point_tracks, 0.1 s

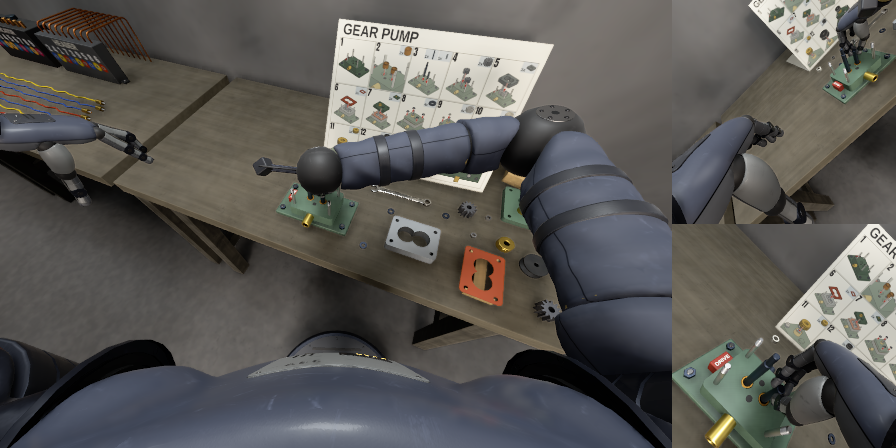R -32 -84 582, -3 46 89, 11 -88 46, 3, tips 15 37 124, 25 56 126, 7 54 124, -10 43 56, -22 42 51. L -391 -84 418, 0 52 85, -52 73 -45, 96, tips 15 12 123, 21 -106 124, 4 -106 125, -13 -107 122, -28 -104 102. Base. Head 1 58. Camera 1405, 0 -52 -85
0: (320.6, 154.1, 0.476)
1: (321.3, 192.9, 0.577)
2: (322.5, 185.4, 0.588)
3: (0.015, 0.037, 0.124)
4: (0.025, 0.056, 0.126)
5: (0.007, 0.054, 0.124)
6: (-0.010, 0.043, 0.056)
7: (-0.022, 0.042, 0.051)
10: (43.3, 113.7, 0.315)
11: (82.4, 198.1, 0.392)
12: (143.6, 156.1, 0.444)
13: (0.015, 0.012, 0.123)
14: (0.021, -0.106, 0.124)
15: (0.004, -0.106, 0.125)
16: (-0.013, -0.107, 0.122)
17: (-0.028, -0.104, 0.102)
base: (0.000, 0.000, 0.000)
head: (0.023, 1.019)

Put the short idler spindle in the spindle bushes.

0: (320.9, 155.7, 0.478)
1: (321.6, 193.5, 0.580)
2: (322.7, 187.0, 0.589)
3: (0.019, 0.045, 0.122)
4: (0.023, 0.048, 0.123)
5: (0.007, 0.054, 0.125)
7: (-0.021, 0.041, 0.052)
